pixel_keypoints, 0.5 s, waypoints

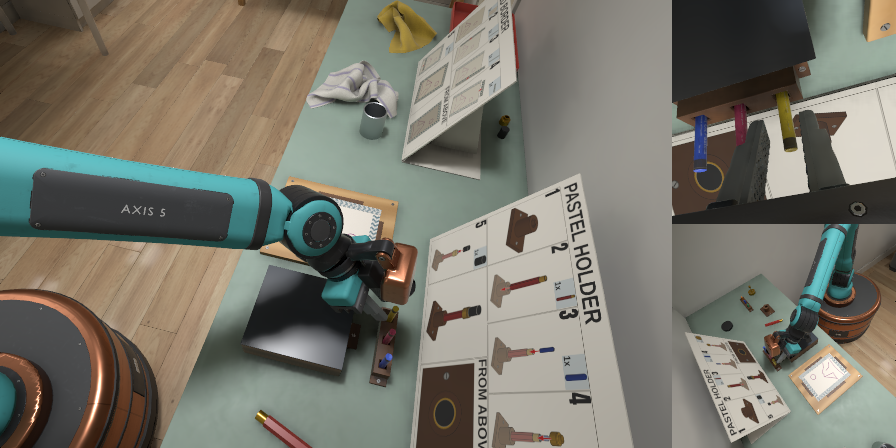R 76 135 630, 53 63 57, 32 -77 55, 24. Camera 662, 9 -55 -83

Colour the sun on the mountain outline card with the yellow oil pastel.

R519578533551652530557617529
